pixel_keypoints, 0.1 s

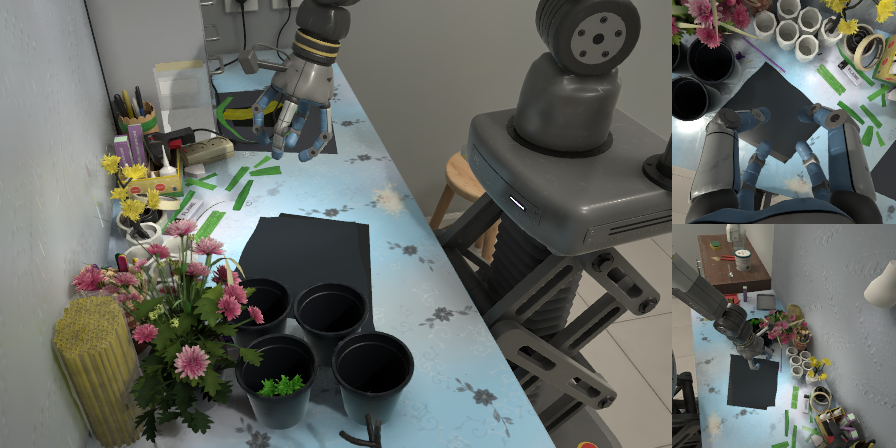R -71 -109 848, -32 85 42, 23 -37 90, 45, tips 0 -29 123, 29 0 123, 0 29 123, -29 0 123. Camera 628, 0 -79 -61

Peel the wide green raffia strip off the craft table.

R460277523425402532446385527t500499500i500500500m500500500r500500500
